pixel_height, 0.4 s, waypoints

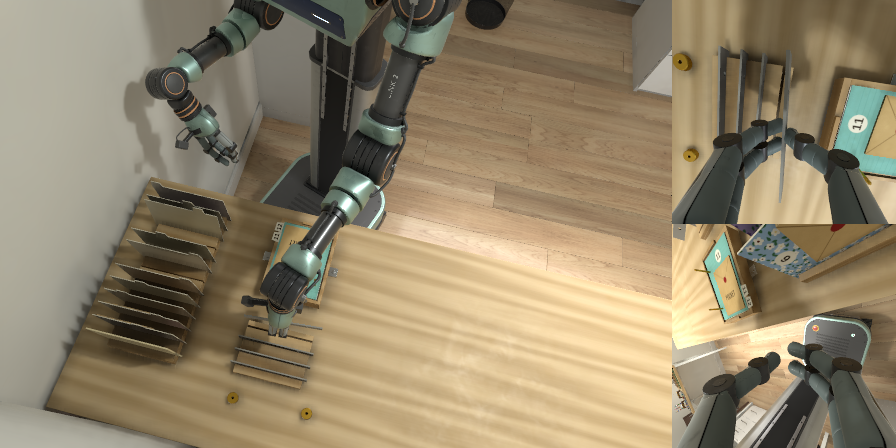R -208 1105 694, 50 82 -27, -72 57 39, 7, tips 0 -13 145, 12 12 146, -12 12 147. L -68 1155 298, -8 100 -2, 14 3 99, 0, tips 0 7 144, 12 -7 146, -12 -7 146. Base. Camera 1245, 4 90 42, 100 -5 0

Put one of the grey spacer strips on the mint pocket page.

R229157139500500500499t500500500i500500500m500500499 L296302122534467520500t500478488i500518491m500518491 B500500500
